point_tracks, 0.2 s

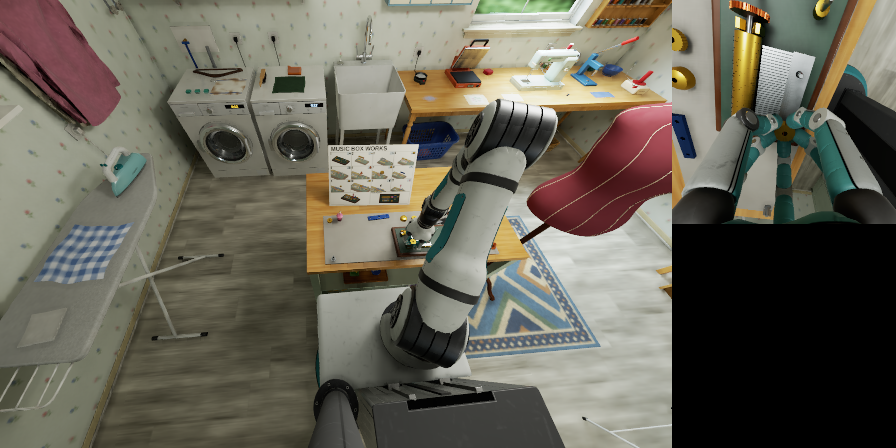R 336 75 975, -1 53 85, -59 68 -43, 19, tips 0 -17 146, 17 -6 146, 11 15 146, -10 14 146, -16 -5 146. Base. Camera 941, 1 -54 -84
0: (421.3, 225.8, 0.873)
1: (414.1, 237.0, 0.983)
2: (410.1, 243.4, 0.966)
3: (0.000, -0.017, 0.146)
4: (0.017, -0.006, 0.146)
5: (0.011, 0.015, 0.146)
6: (-0.010, 0.014, 0.146)
7: (-0.016, -0.005, 0.146)
base: (0.000, 0.000, 0.000)

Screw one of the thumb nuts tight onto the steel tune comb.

0: (420.9, 226.5, 0.877)
1: (413.0, 238.7, 0.984)
2: (410.5, 242.7, 0.973)
3: (0.000, -0.007, 0.141)
4: (0.003, -0.002, 0.137)
5: (0.002, 0.003, 0.138)
6: (-0.001, 0.003, 0.138)
7: (-0.002, -0.001, 0.138)
